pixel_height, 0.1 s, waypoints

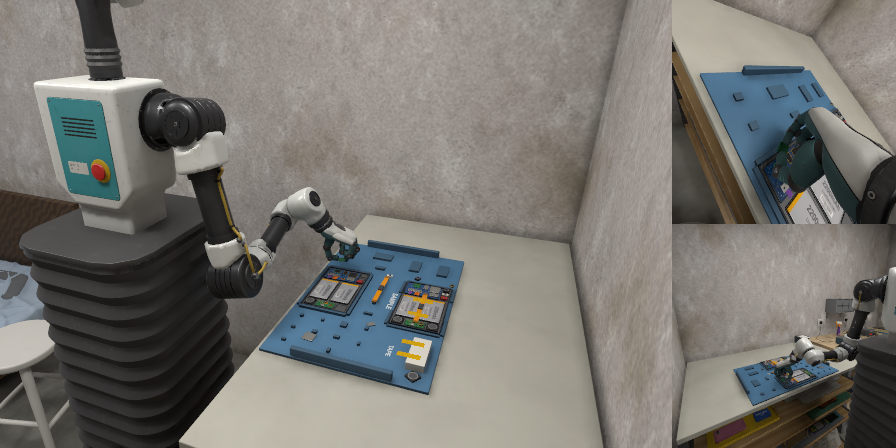R 19 644 1191, 0 100 1, 98 0 20, 7, tips 17 31 107, 18 61 108, 7 45 63, -10 42 56, -22 42 51. Base. Camera 682, 0 40 91, 100 0 0

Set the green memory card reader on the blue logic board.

R338267028499557501493t501509496i501493496m500500500r500500500l501499501 B501500500
